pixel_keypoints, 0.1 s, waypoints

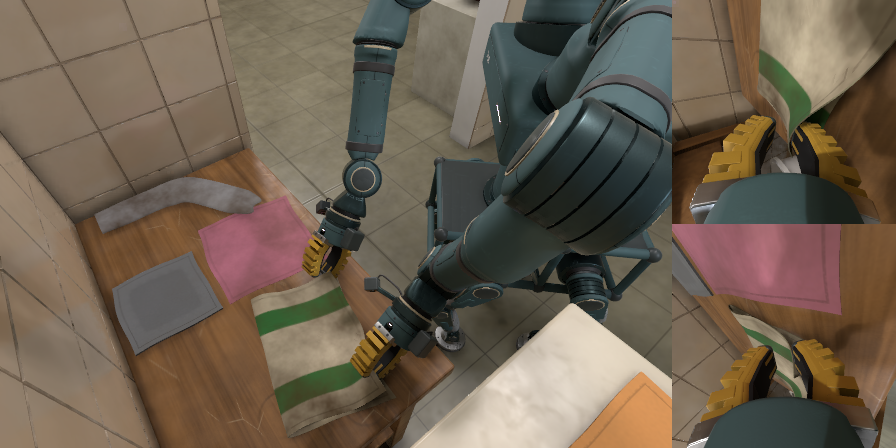R -30 89 775, -40 90 19, 72 18 67, 21. L 54 231 643, -60 79 9, 56 34 75, 21. Camera 1231, -3 -65 -76

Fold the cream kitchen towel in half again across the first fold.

R516477499485558503498561497 L587617503546703500536701506
